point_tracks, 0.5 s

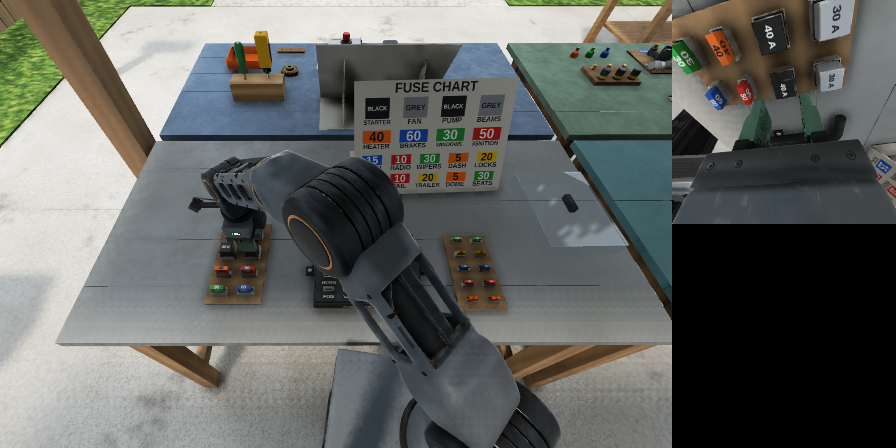R -200 32 743, 0 59 81, 3 -81 59, 38. Base. Head 8 54. Camera 702, 0 -59 -81
0: (236.0, 203.7, 0.646)
1: (246.5, 247.4, 0.726)
2: (251.1, 226.6, 0.760)
base: (0.000, 0.000, 0.000)
head: (0.139, 0.939)

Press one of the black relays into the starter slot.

0: (230.2, 202.9, 0.651)
1: (241.6, 246.0, 0.732)
2: (245.8, 225.3, 0.766)
head: (0.137, 0.939)
